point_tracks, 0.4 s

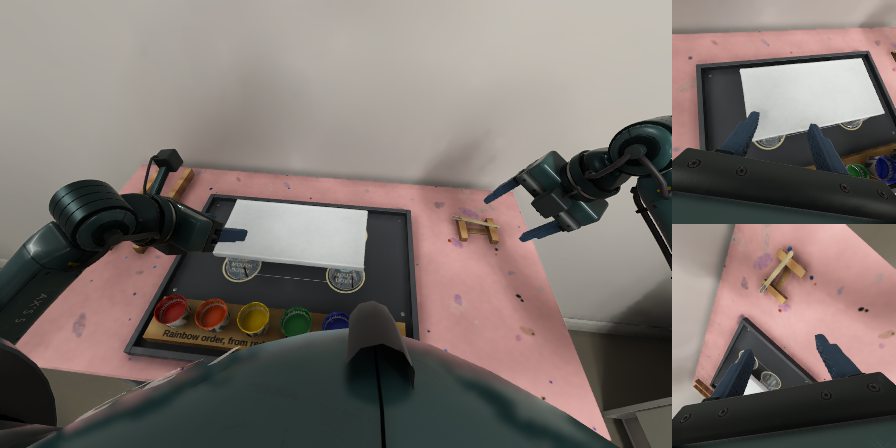R 312 -14 524, -26 37 89, 64 76 -12, 80. L -199 5 518, 31 7 95, 87 37 -32, 64. Base. Head 6 50. Camera 554, 0 -64 -77
0: (575.7, 182.4, 0.417)
1: (489.4, 194.4, 0.530)
2: (529.2, 236.5, 0.518)
10: (164.3, 220.6, 0.404)
11: (241.2, 235.1, 0.505)
12: (205.6, 217.4, 0.531)
base: (0.000, 0.000, 0.000)
head: (0.106, 0.872)

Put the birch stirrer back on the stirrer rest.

done
